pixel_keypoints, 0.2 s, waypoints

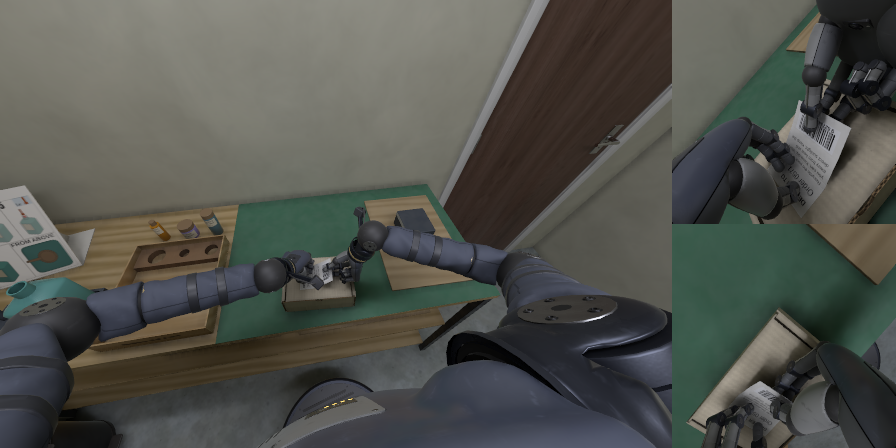R -22 141 685, -84 39 38, 53 47 70, 0, tips 15 37 124, 23 52 124, 6 52 125, -10 43 56, -22 42 51. L -93 160 696, 6 64 77, -25 75 -61, 18, tips 15 -31 124, 23 -64 125, 6 -64 124, -9 -40 65, -21 -39 59. Base. Camera 726, 0 -65 -76

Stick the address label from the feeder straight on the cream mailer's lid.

R526548505490565499495570509t500494500i501507500m500507500r500500501l501499501 L463542505466585496472564509t499506501i501495501m501492503r500500500l500500500 B500500499
